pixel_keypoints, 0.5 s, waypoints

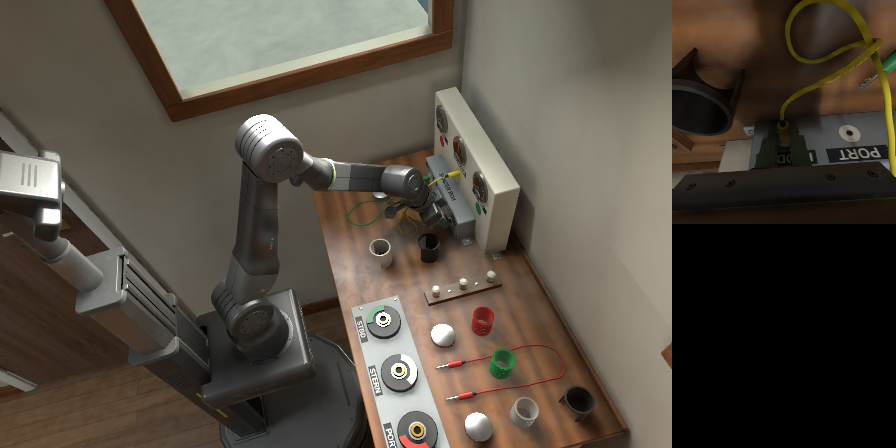R 292 -9 1249, 60 40 69, -21 -76 62, 12. Camera 1940, -16 -60 -79

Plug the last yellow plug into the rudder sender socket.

R585466500607499502605489496
